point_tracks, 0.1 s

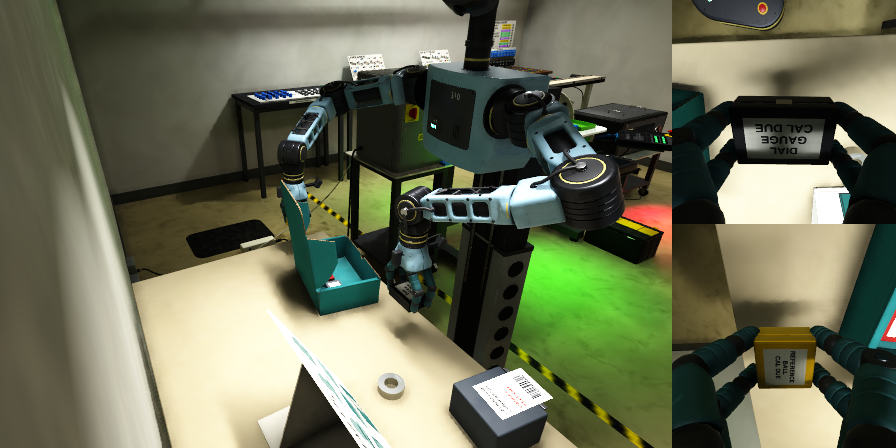R -125 -8 1299, 0 89 45, 47 40 -79, 38, tips 19 -26 130, 19 28 131, -19 27 131, -19 -27 130. L 166 158 956, 1 89 45, 46 40 -79, 73, tips 19 44 131, 19 -45 132, -19 -45 132, -19 44 131. Base. Camera 689, -1 -89 -46
0: (293.0, 184.3, 1.245)
1: (291.0, 216.9, 1.322)
2: (298.4, 224.2, 1.276)
3: (0.019, -0.026, 0.130)
4: (0.019, 0.028, 0.131)
5: (-0.019, 0.027, 0.131)
6: (-0.019, -0.027, 0.130)
10: (411.5, 246.9, 0.902)
11: (420.4, 303.6, 0.919)
12: (396.1, 282.1, 0.993)
13: (0.019, 0.044, 0.131)
14: (0.019, -0.045, 0.132)
15: (-0.019, -0.045, 0.132)
16: (-0.019, 0.044, 0.131)
base: (0.000, 0.000, 0.000)

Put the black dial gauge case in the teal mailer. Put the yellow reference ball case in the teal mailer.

0: (309.0, 180.1, 1.264)
1: (308.0, 213.1, 1.336)
2: (312.7, 218.6, 1.301)
3: (0.019, 0.005, 0.115)
4: (0.019, -0.018, 0.104)
5: (-0.019, -0.019, 0.104)
6: (-0.019, 0.019, 0.104)
10: (388.1, 231.7, 0.961)
11: (394.3, 283.9, 0.984)
12: (378.0, 267.3, 1.047)
13: (0.019, 0.010, 0.125)
14: (0.019, 0.007, 0.115)
15: (-0.019, 0.007, 0.116)
16: (-0.019, -0.007, 0.115)
